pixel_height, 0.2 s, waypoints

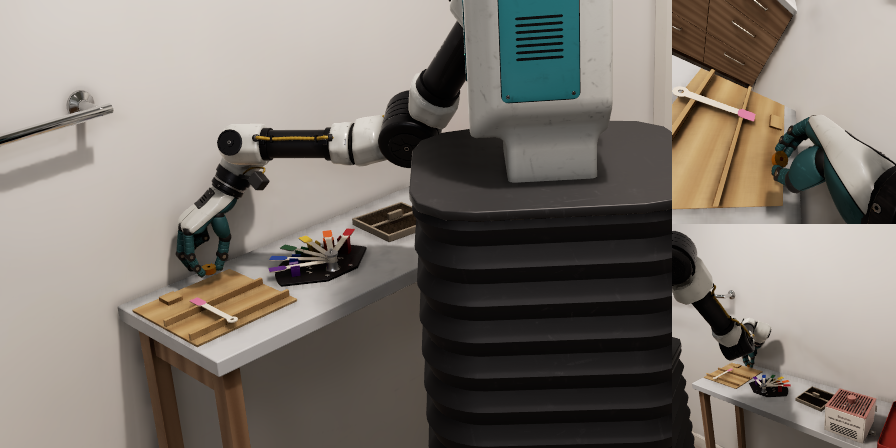R -297 800 1793, -1 100 0, -93 0 -37, 18, tips 15 29 124, 24 62 125, 6 62 125, -10 42 56, -22 41 51. Base. Camera 840, -3 38 92, 100 9 0

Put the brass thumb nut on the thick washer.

R220251065500479500485t501511497i499494498m500495498r499501500l500500500 B500500500
